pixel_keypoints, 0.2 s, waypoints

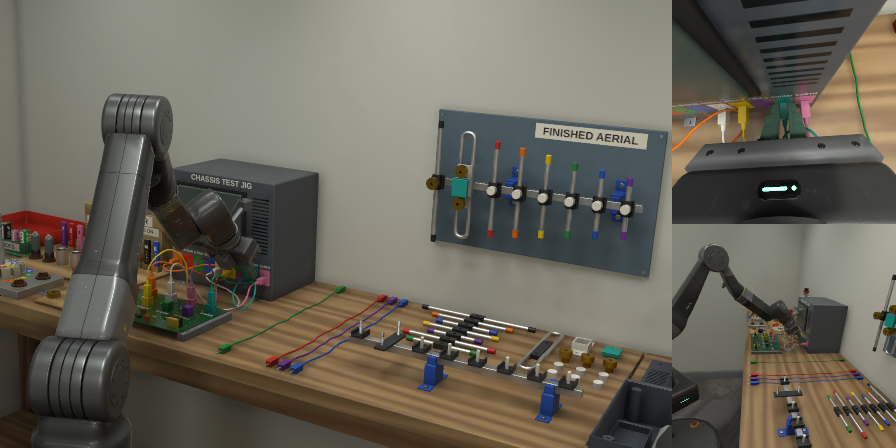R -196 111 1955, 29 61 74, 87 16 -47, 12. Base. Camera 644, 4 -97 -24

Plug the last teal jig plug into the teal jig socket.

R392525500403569502421575498
